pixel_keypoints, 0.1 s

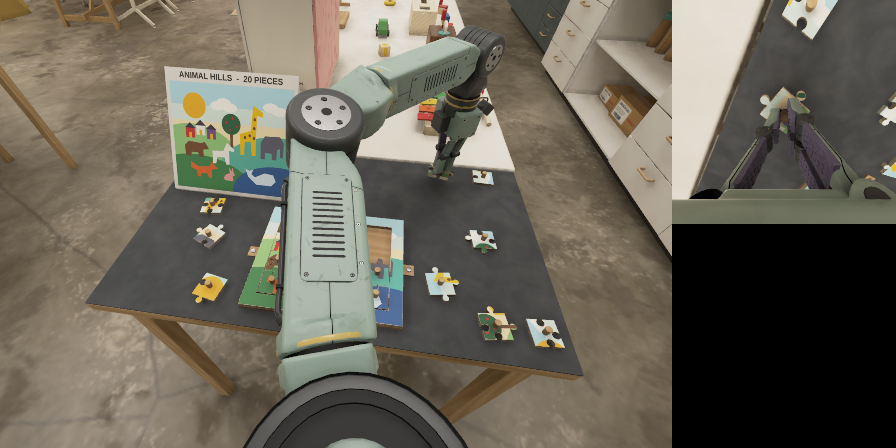R 247 -143 738, 0 65 76, 36 71 -61, 8. Base. Camera 529, 0 -66 -75

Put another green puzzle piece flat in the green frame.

R601344463585412463591419469 B500500500
